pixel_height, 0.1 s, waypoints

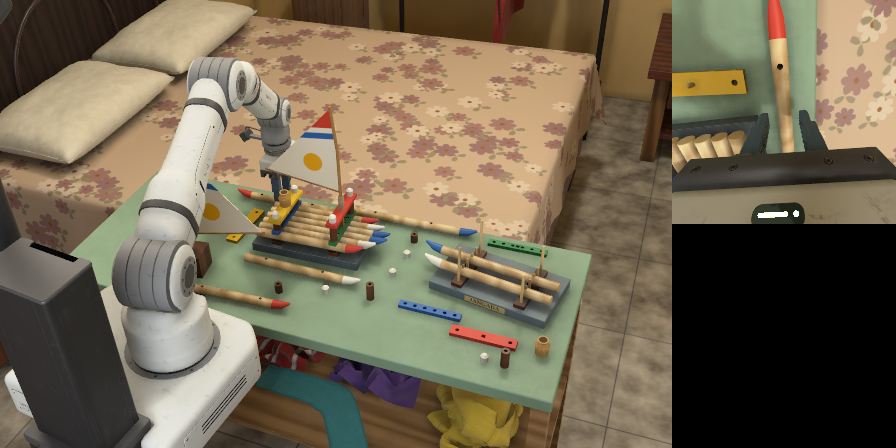R -197 1112 1655, 0 100 1, 39 -1 92, 37. Camera 1154, -3 59 80, 100 6 0

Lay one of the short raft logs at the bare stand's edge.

R282193033499501500500
